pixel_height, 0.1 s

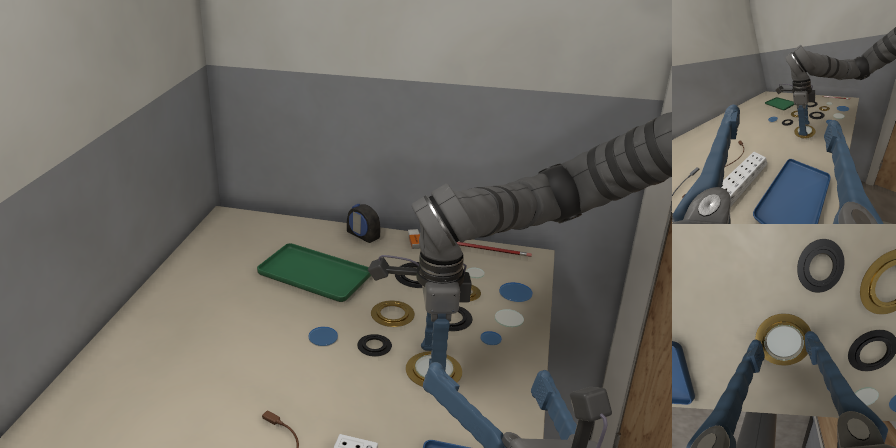R 146 746 898, 0 100 0, 2 0 100, 61. L 163 546 612, -27 7 96, 92 29 24, 124. Camera 773, -1 49 87, 100 1 0

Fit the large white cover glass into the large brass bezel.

R434355029500500500476
